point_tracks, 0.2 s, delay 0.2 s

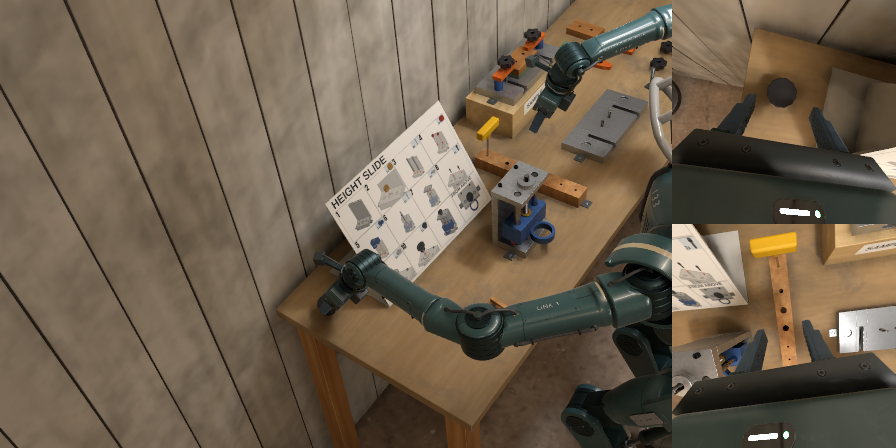R 493 -251 1972, -13 53 84, 55 -67 51, 50. L 0 167 1875, -28 37 89, 63 -62 46, 76. Base. Camera 1531, -15 -68 -72
0: (556.9, 85.7, 1.872)
1: (532.9, 127.7, 1.955)
2: (545.1, 110.3, 1.990)
10: (350.4, 279.5, 1.769)
11: (348.0, 282.1, 1.897)
12: (321.7, 309.7, 1.853)
base: (0.000, 0.000, 0.000)

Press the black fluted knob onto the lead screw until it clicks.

0: (557.0, 85.7, 1.871)
1: (532.9, 127.7, 1.954)
2: (545.2, 110.3, 1.990)
10: (347.8, 281.6, 1.791)
11: (343.2, 284.7, 1.919)
12: (319.4, 313.4, 1.871)
